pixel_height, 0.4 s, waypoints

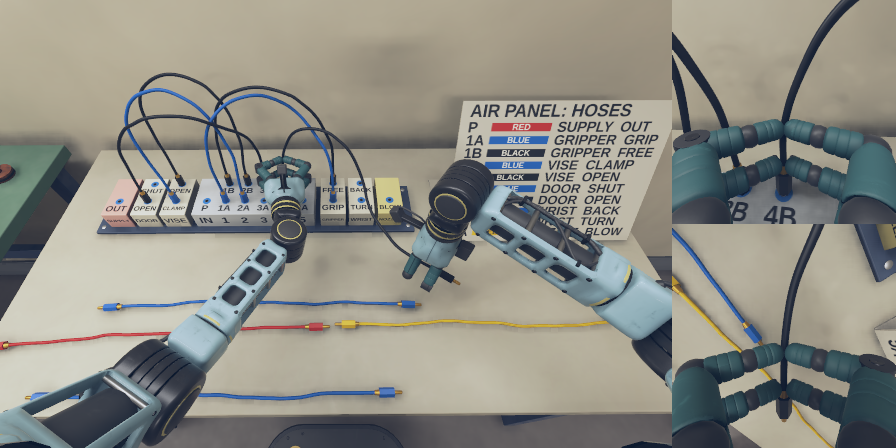R 169 560 296, 0 100 0, 56 0 83, 0, tips 19 -8 109, 19 9 109, -19 9 109, -19 -10 109. L -120 529 554, -14 4 99, 99 6 13, 0, tips 19 7 109, 19 -8 108, -19 -9 109, -19 9 109. Base. Head 0 54. Camera 643, 0 81 58, 100 0 0

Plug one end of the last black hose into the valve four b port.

R424268083500500500499t500503498i500495497m500495496r500505496 L282166099t500486487i500521479m500521479r500479479 B500500500
